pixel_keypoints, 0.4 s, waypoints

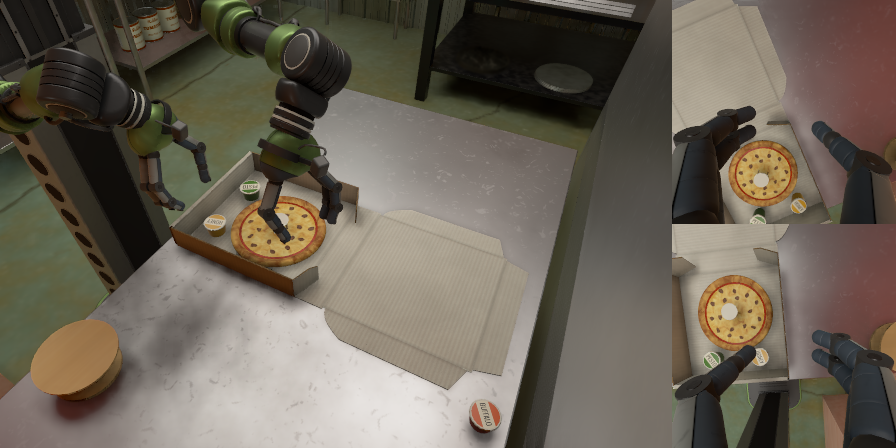R -255 -62 769, 30 77 57, -46 64 -62, 61, tips 0 -40 145, 12 39 147, -12 38 147. L -46 -2 693, 17 85 50, -82 41 -40, 61, tips 0 40 146, 12 -39 146, -12 -38 147. Base. Camera 710, 0 -69 -72

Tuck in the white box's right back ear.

R333427598380484589351527591t500500500i500500500m500500500 L457467610451573602493541600t500500500i500500500m500500500
